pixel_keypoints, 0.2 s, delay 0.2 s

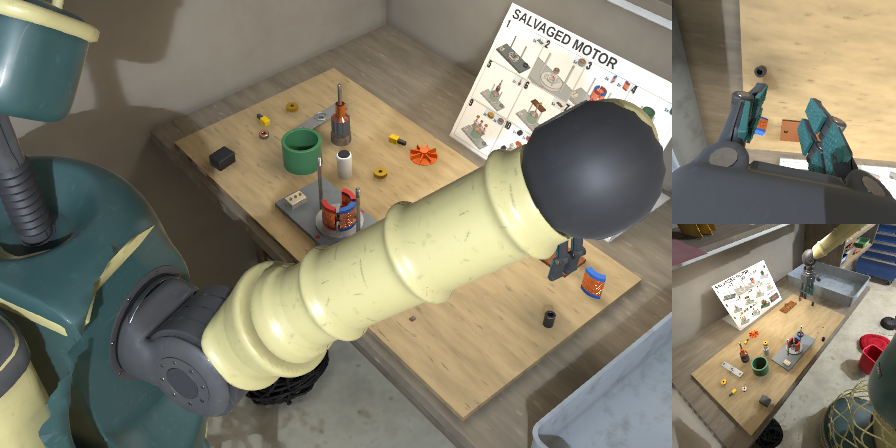R 349 50 1284, 2 72 70, -48 -60 64, 52. Base. Camera 1068, -3 -71 -70

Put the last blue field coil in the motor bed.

R771471501775569504737537498 B500500500
